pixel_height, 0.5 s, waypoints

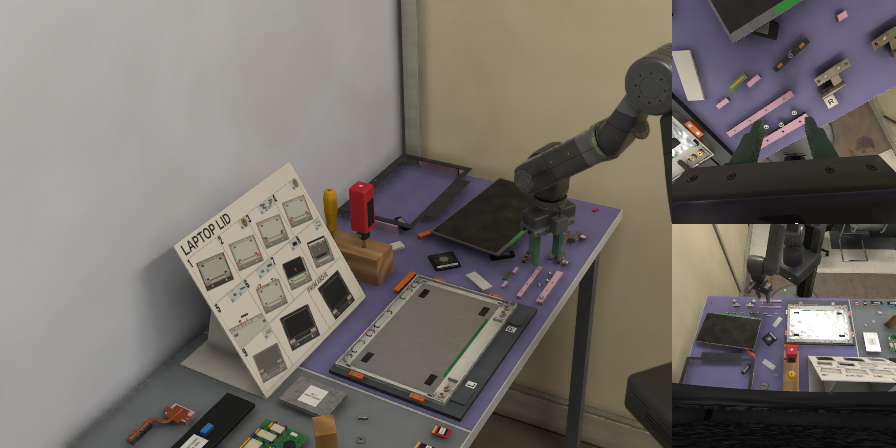R 381 1081 1603, 0 100 0, 88 0 48, 50. Base. Camera 1142, -4 52 86, 100 7 0

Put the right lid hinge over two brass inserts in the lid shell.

R563243053500444500500
